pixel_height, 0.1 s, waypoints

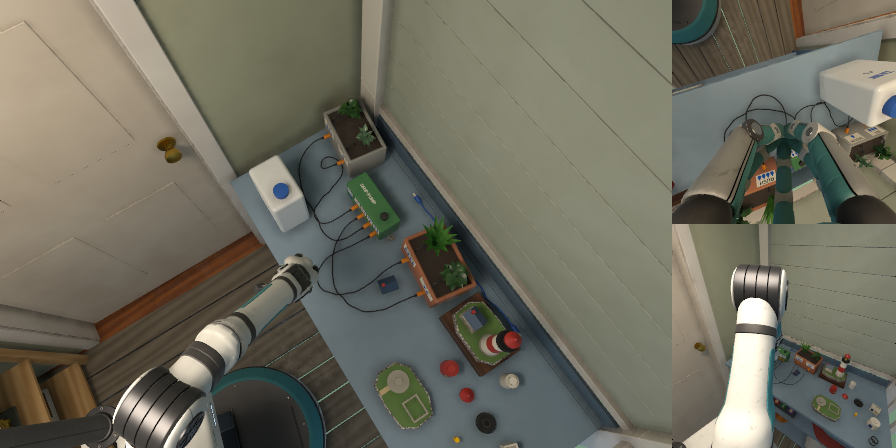R -145 1211 273, -4 95 31, 60 -23 76, 5, tips 0 -11 146, 10 -3 147, 7 9 147, -6 8 147, -11 -4 146. Base. Camera 1474, -4 95 32, 100 4 0

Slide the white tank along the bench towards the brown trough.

R276275296471443489495t500503498i494502497m496496497r504495497l504502497 B501500500
